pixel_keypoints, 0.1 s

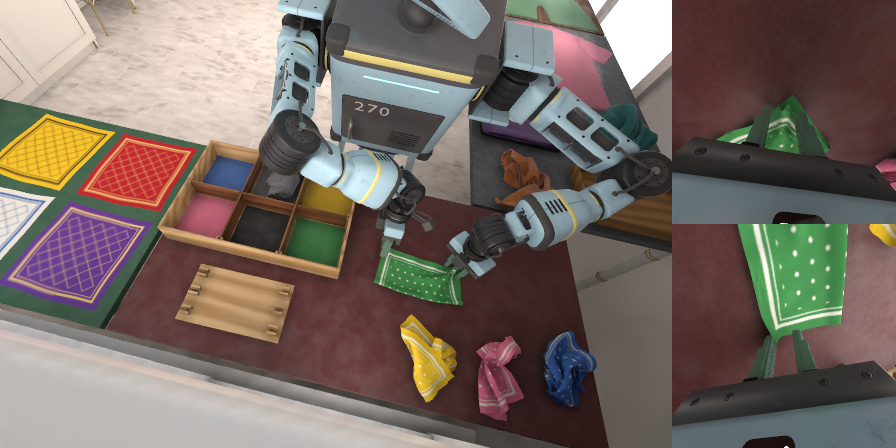R 140 72 866, -15 76 64, -20 61 -77, 24. L 336 128 857, -8 51 86, 53 75 -39, 34. Base. Camera 793, 9 -51 -86

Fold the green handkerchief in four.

R560484492549523499548544487 L640535487626575488612553488
